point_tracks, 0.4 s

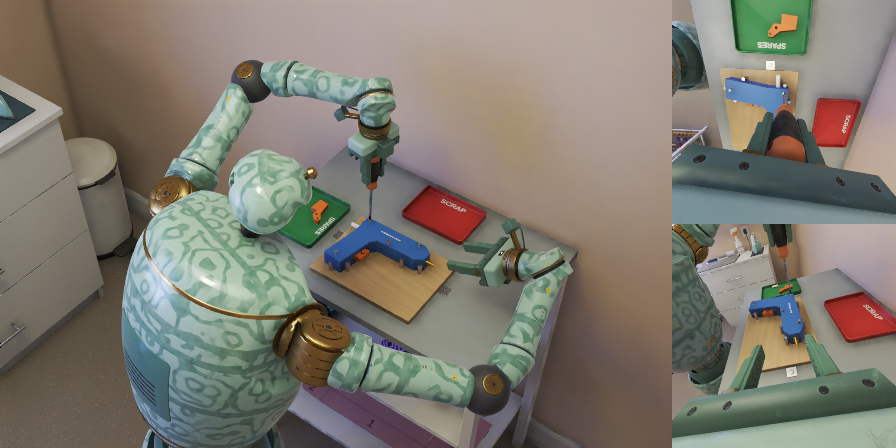R 266 69 1910, -73 -9 67, 60 -56 57, 56. L 82 -109 1985, 0 72 70, 73 -48 49, 31. Base. Camera 1514, 0 -71 -70
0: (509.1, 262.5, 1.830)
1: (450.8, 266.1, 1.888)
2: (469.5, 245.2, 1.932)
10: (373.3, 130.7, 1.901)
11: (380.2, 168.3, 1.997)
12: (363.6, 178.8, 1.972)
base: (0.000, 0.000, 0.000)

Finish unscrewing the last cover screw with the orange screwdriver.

0: (509.2, 262.4, 1.830)
1: (450.9, 266.1, 1.889)
2: (469.7, 245.1, 1.933)
10: (373.6, 132.0, 1.905)
11: (375.1, 172.4, 1.994)
12: (369.3, 176.9, 1.984)
